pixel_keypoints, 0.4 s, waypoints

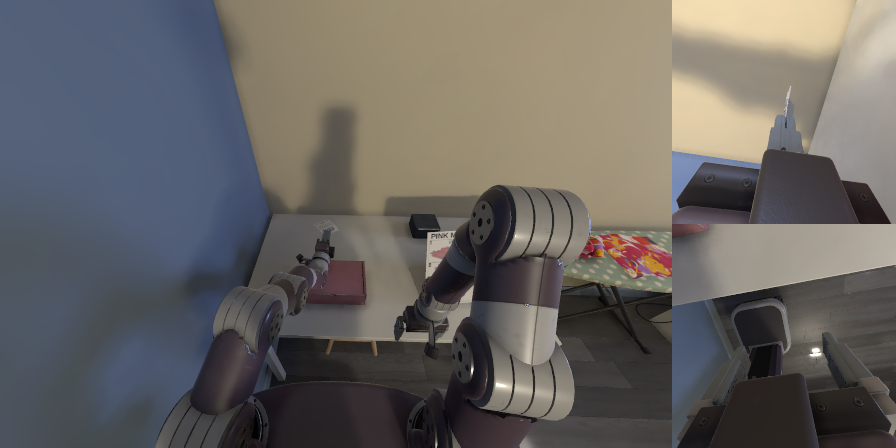R 224 310 655, 0 72 69, 100 1 -1, 94. L -37 42 992, 15 -68 71, 1 72 69, 0. Base. Camera 1647, 0 -73 -69

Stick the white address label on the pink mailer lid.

R580609561557637557582638558 L482560461491528460491525467 B500500500
